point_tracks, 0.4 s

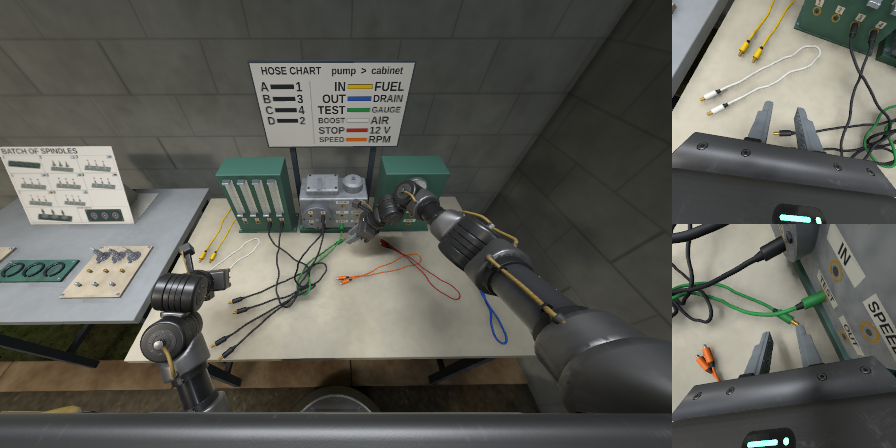R 55 48 848, -56 46 69, 21 -72 65, 33. L -342 147 647, -18 6 98, 98 -8 18, 31. Base. Head 0 48. Camera 719, 0 -67 -74
0: (370.8, 220.9, 0.765)
1: (348.3, 241.1, 0.831)
2: (350.7, 230.4, 0.865)
10: (199.1, 282.4, 0.529)
11: (226.1, 272.8, 0.652)
12: (207.0, 275.0, 0.643)
base: (0.000, 0.000, 0.000)
head: (0.001, 0.838)

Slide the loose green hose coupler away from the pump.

0: (367.2, 224.7, 0.785)
1: (344.1, 247.1, 0.838)
2: (347.8, 230.3, 0.894)
10: (199.2, 282.4, 0.529)
11: (226.1, 272.8, 0.652)
12: (207.0, 275.0, 0.642)
